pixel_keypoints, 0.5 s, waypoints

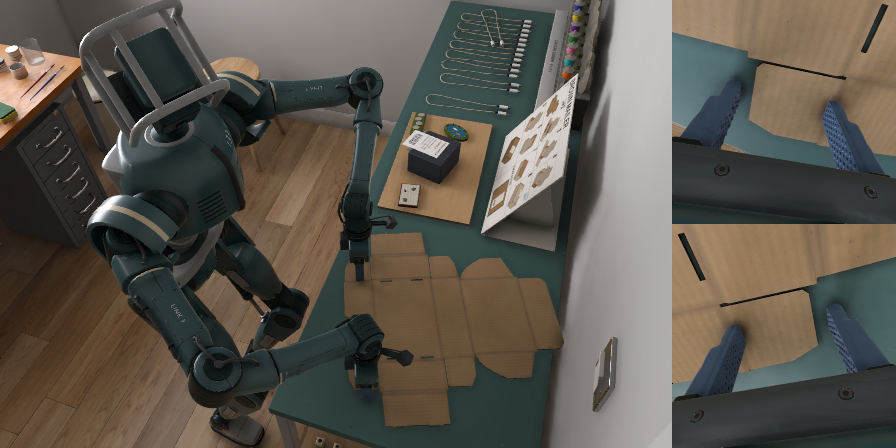R 67 343 1300, 6 62 78, 1 78 -62, 70. L 60 106 1508, 5 70 71, 2 71 -70, 70. Base. Camera 1220, -5 -66 -75

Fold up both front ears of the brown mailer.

R527680511528690509529742513 L521521492523588494521551491 B500500500
